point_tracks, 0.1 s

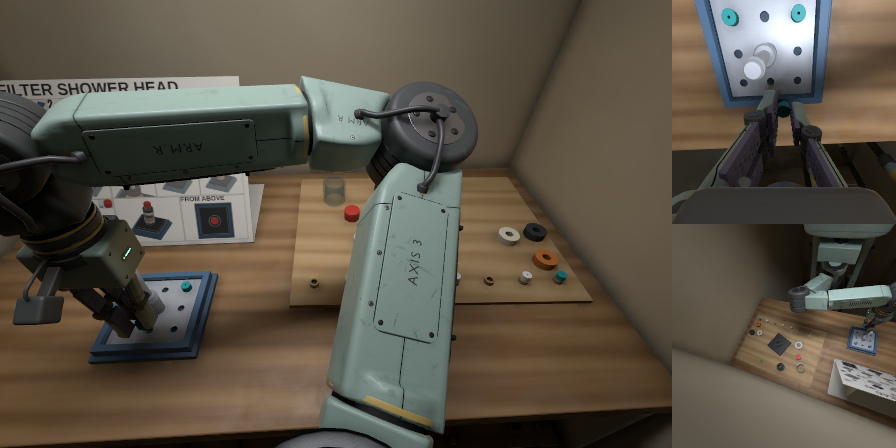R -260 120 421, 2 73 68, 100 -2 -1, 13. Base. Head -3 43. Camera 464, 0 -73 -69
0: (86.0, 253.3, 0.339)
1: (123.2, 315.0, 0.421)
2: (148.4, 314.7, 0.421)
base: (0.000, 0.000, 0.000)
head: (-0.050, 0.759)

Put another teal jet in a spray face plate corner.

0: (60.2, 253.6, 0.356)
1: (100.7, 312.1, 0.438)
2: (122.6, 311.9, 0.438)
